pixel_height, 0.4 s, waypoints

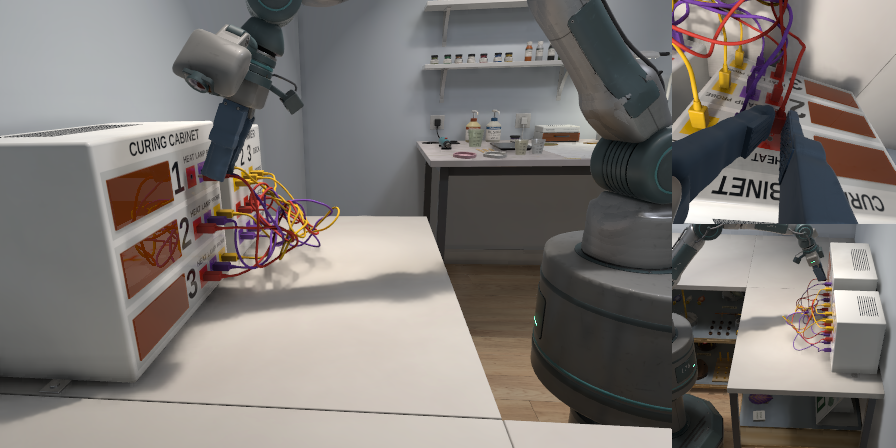R -177 102 607, -39 92 -6, -5 -9 -99, 12. Base. Camera 314, -1 30 96, 100 3 0

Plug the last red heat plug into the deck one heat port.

R209170210500500500488 B500500500
